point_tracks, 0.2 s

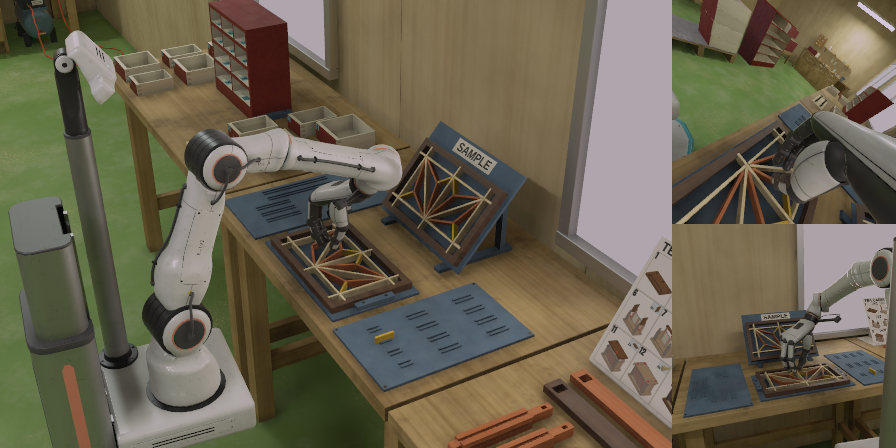R -17 40 2211, -3 82 57, -72 -41 56, 12, tips 22 50 177, 34 83 178, 10 84 178, -14 59 85, -31 57 78. Base. Camera 1233, -2 -86 -51
0: (329.2, 198.0, 2.143)
1: (332.6, 242.0, 2.202)
2: (323.4, 236.5, 2.220)
3: (0.022, 0.050, 0.177)
4: (0.034, 0.083, 0.178)
5: (0.010, 0.084, 0.178)
6: (-0.014, 0.059, 0.085)
7: (-0.031, 0.057, 0.078)
base: (0.000, 0.000, 0.000)

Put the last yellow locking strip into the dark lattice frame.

0: (339.7, 209.3, 2.091)
1: (342.4, 254.4, 2.150)
2: (333.4, 248.3, 2.168)
3: (0.021, 0.050, 0.177)
4: (0.033, 0.083, 0.178)
6: (-0.014, 0.058, 0.091)
7: (-0.030, 0.055, 0.082)
